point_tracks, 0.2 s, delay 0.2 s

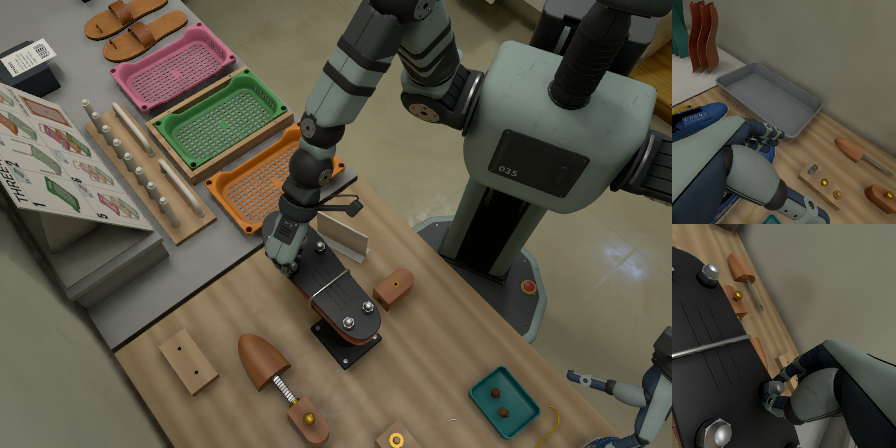R -79 73 992, -1 47 88, -50 76 -41, 5, tips 13 27 104, 14 51 106, 6 38 53, -8 36 47. L 314 244 707, -78 20 59, -13 -98 15, 81, tips 13 10 103, 18 -89 104, 3 -89 105, -11 -90 102. Base. Camera 1093, 0 -48 -88
0: (286.2, 233.2, 0.886)
1: (294.5, 258.3, 0.997)
2: (287.1, 269.3, 0.986)
3: (0.013, 0.027, 0.104)
4: (0.014, 0.051, 0.106)
5: (0.006, 0.038, 0.053)
6: (-0.008, 0.036, 0.047)
10: (691.6, 415.5, 0.636)
11: (574.0, 374.7, 0.715)
12: (590.0, 456.4, 0.699)
13: (0.013, 0.010, 0.103)
14: (0.018, -0.089, 0.104)
15: (0.003, -0.089, 0.105)
16: (-0.011, -0.090, 0.102)
base: (0.000, 0.000, 0.000)

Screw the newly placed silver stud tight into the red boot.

0: (287.0, 233.6, 0.886)
1: (295.5, 260.7, 0.995)
2: (286.9, 267.5, 0.988)
3: (0.016, 0.042, 0.099)
4: (0.016, 0.036, 0.100)
5: (0.006, 0.037, 0.053)
10: (692.1, 415.9, 0.636)
11: (574.5, 375.1, 0.715)
12: (590.5, 456.8, 0.699)
